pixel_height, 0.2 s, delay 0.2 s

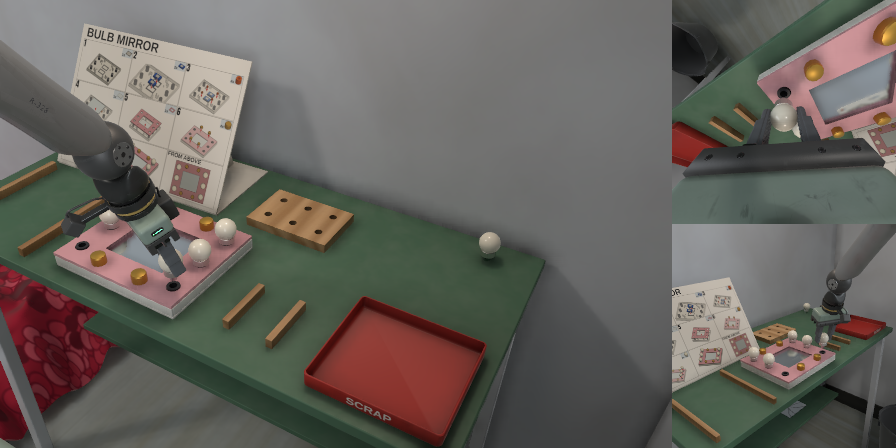R -237 617 755, 24 95 17, -59 0 81, 36. Base. Camera 702, 2 58 81, 100 -3 0

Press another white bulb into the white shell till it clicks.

R169259084500500501489 B500500500
